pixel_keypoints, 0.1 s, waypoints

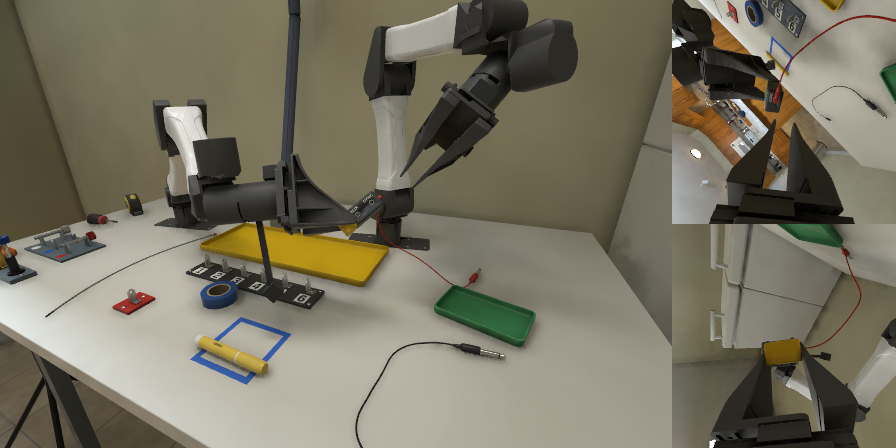R 15 -2 440, 99 -10 -2, 4 18 98, 40. L 112 -71 451, -64 74 -19, 76 64 -7, 21. Camera 318, -3 -93 -36

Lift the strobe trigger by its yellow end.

R416527439503491466503506446 L609338504571430497547399500
